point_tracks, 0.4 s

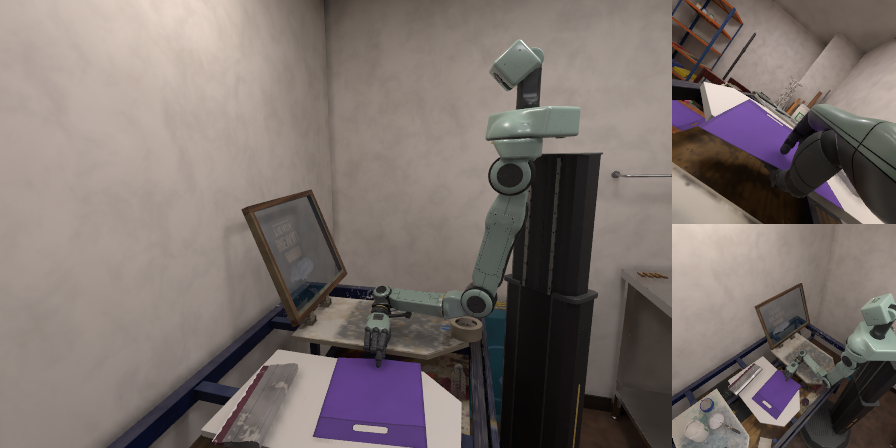R 140 442 1168, -11 93 -35, -24 -37 -90, 16, tips 20 32 148, 20 81 150, 8 52 88, -13 49 79. Camera 671, -4 -98 -19
0: (381.2, 322.5, 1.210)
1: (379.4, 361.0, 1.184)
2: (377.8, 360.7, 1.152)
3: (0.020, 0.032, 0.148)
4: (0.020, 0.081, 0.150)
5: (0.008, 0.052, 0.088)
6: (-0.013, 0.049, 0.079)

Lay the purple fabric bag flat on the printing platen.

0: (381.2, 321.0, 1.211)
1: (379.3, 359.4, 1.182)
2: (378.0, 359.1, 1.155)
3: (0.020, 0.035, 0.148)
4: (0.021, 0.076, 0.150)
5: (0.008, 0.052, 0.090)
6: (-0.014, 0.049, 0.080)
